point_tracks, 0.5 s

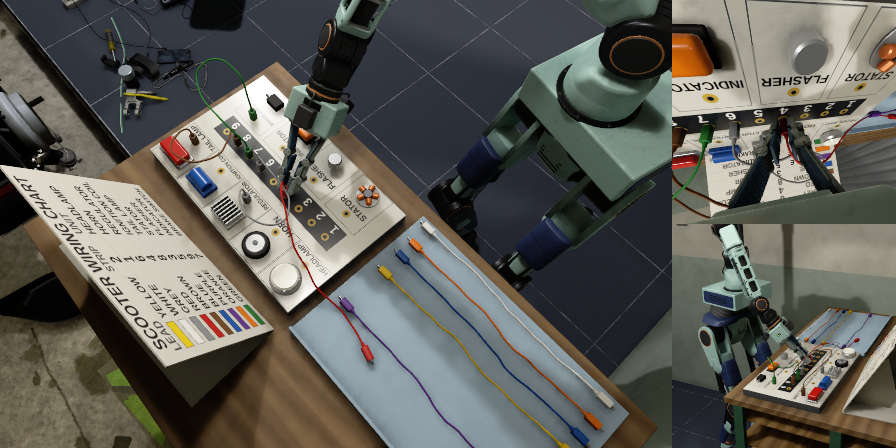R -92 -83 1005, -37 81 46, 84 50 -22, 13. Base. Camera 945, 1 -41 -91
0: (309.3, 125.9, 0.950)
1: (281.4, 176.8, 1.009)
2: (295.1, 184.9, 1.002)
base: (0.000, 0.000, 0.000)

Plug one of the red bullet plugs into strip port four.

0: (309.3, 128.8, 0.958)
1: (284.4, 180.6, 1.016)
2: (292.8, 185.6, 1.011)
